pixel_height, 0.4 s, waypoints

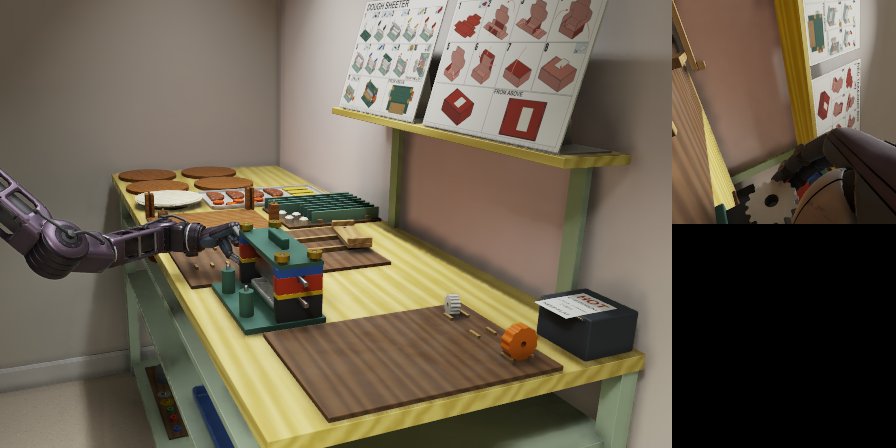R -165 429 1311, 76 54 -36, 64 -71 30, 31, tips 12 17 104, 20 61 105, 6 61 105, -8 36 47, -18 35 43. Base. Camera 486, 1 26 97, 100 -3 0

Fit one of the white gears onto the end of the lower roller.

R254256057501499500485t501522494i499489498m500490497r500499500l501499501 B500501500
